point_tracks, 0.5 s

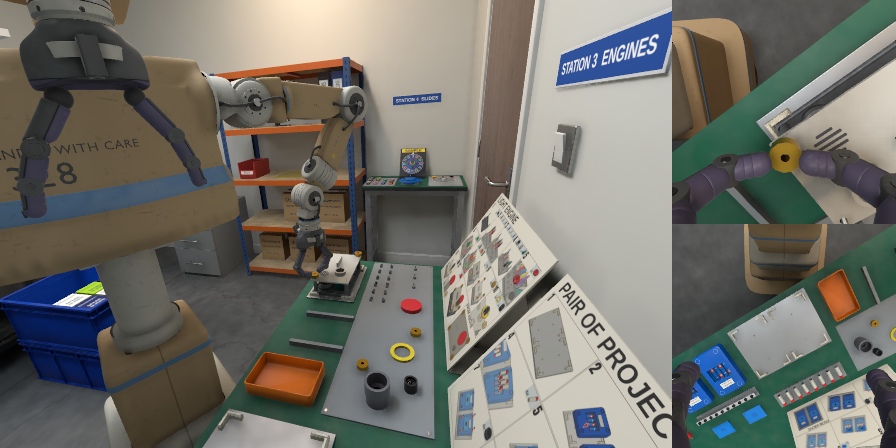R -223 -40 325, 6 94 34, 75 -27 60, 126, tips 0 -74 146, 0 74 147. L -63 148 888, 6 94 34, 77 -26 58, 18, tips 0 19 130, 0 -16 131. Base. Camera 1287, -7 -94 -34
0: (87.1, 59.6, 0.284)
1: (33.3, 201.4, 0.281)
2: (195.9, 173.9, 0.369)
3: (0.000, -0.074, 0.146)
4: (0.000, 0.074, 0.147)
10: (310.0, 235.8, 0.848)
11: (318.8, 271.6, 0.900)
12: (308.1, 276.3, 0.877)
13: (0.000, 0.019, 0.130)
14: (0.000, -0.016, 0.131)
base: (0.000, 0.000, 0.000)

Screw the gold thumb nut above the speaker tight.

0: (87.4, 59.7, 0.284)
1: (33.6, 201.3, 0.281)
2: (196.1, 173.9, 0.369)
10: (309.9, 235.6, 0.848)
11: (317.3, 274.1, 0.886)
12: (309.9, 273.1, 0.894)
13: (0.000, 0.010, 0.126)
14: (0.000, -0.003, 0.124)
